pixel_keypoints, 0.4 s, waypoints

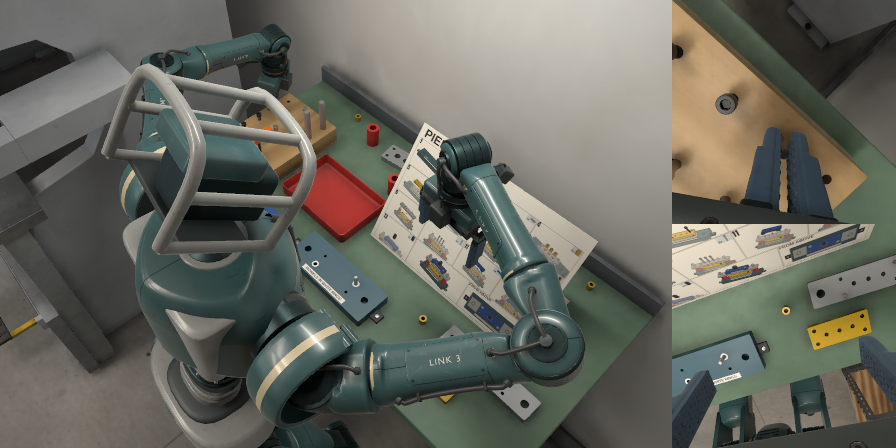R 197 25 1065, 2 60 80, 59 63 -49, 110. L -167 -317 1605, -11 56 82, 30 -77 56, 7. Base. Camera 1160, -2 -60 -80

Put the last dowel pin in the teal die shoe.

R616464514584493512633565512 L436263493437312492435319495
